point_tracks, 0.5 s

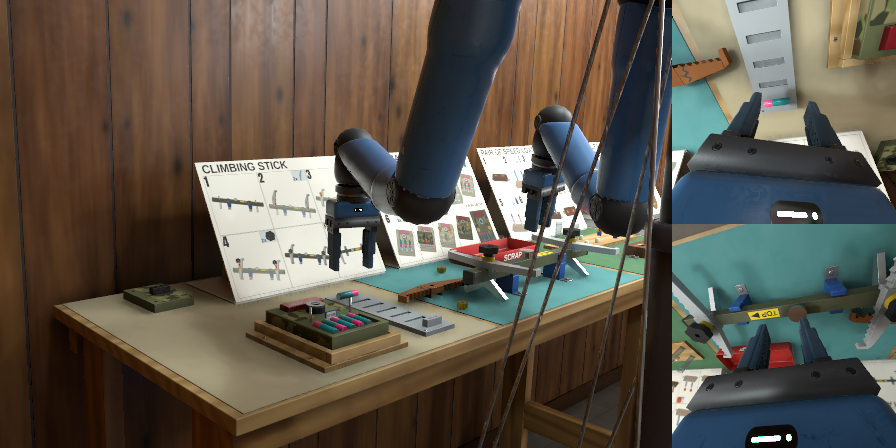R 444 -2 1530, -5 93 35, -75 20 -63, 42. L 30 75 1357, -3 98 17, -92 4 -39, 61. Base. Camera 1226, 2 -98 -18
0: (545.4, 169.6, 1.488)
1: (545.0, 219.3, 1.549)
2: (529.0, 225.0, 1.510)
10: (352.0, 200.5, 1.336)
11: (331.1, 262.9, 1.341)
12: (368.8, 260.1, 1.373)
base: (0.000, 0.000, 0.000)

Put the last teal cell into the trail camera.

0: (545.7, 169.5, 1.487)
1: (545.1, 219.3, 1.549)
2: (529.2, 224.9, 1.510)
10: (350.8, 218.5, 1.370)
11: (334.1, 280.8, 1.365)
12: (363.5, 274.5, 1.419)
